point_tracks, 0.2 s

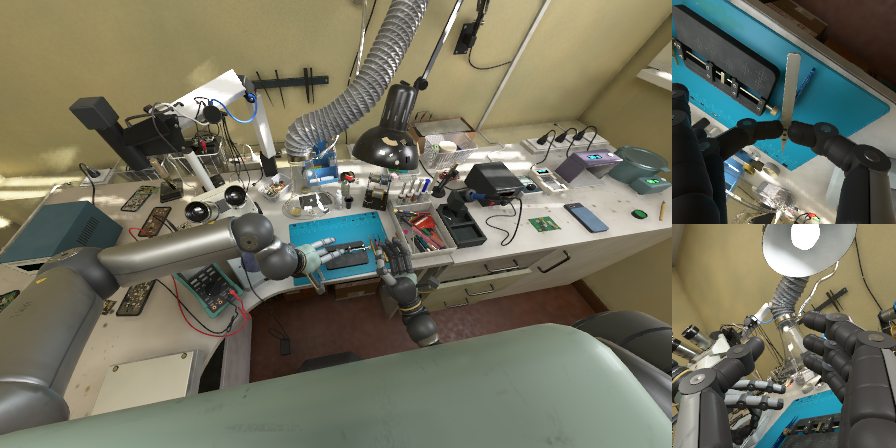R 129 65 596, -42 -91 2, 61 -26 75, 36, tips 0 -28 145, 23 26 146, 0 26 146, -23 26 146. L -64 116 677, 23 18 96, -80 60 8, 3, tips 0 12 128, 23 -88 141, 0 -8 131, -23 -83 143. Camera 1418, 0 -60 -80
0: (402.5, 288.8, 0.594)
1: (378.7, 251.3, 0.575)
2: (388.0, 244.1, 0.617)
3: (0.000, -0.028, 0.145)
4: (0.023, 0.026, 0.146)
5: (0.000, 0.026, 0.146)
6: (-0.023, 0.026, 0.146)
10: (298.7, 260.8, 0.562)
11: (310.9, 263.6, 0.678)
12: (316.9, 259.2, 0.676)
13: (0.000, 0.012, 0.128)
14: (0.023, -0.088, 0.141)
15: (0.000, -0.008, 0.131)
16: (-0.023, -0.083, 0.143)

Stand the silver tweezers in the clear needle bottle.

0: (399.1, 293.4, 0.594)
1: (376.7, 255.0, 0.576)
2: (386.3, 248.1, 0.619)
10: (301.6, 262.3, 0.556)
11: (315.7, 263.8, 0.671)
12: (320.3, 258.9, 0.670)
13: (0.000, 0.009, 0.126)
14: (0.023, -0.085, 0.142)
15: (0.000, -0.001, 0.127)
16: (-0.023, -0.079, 0.144)
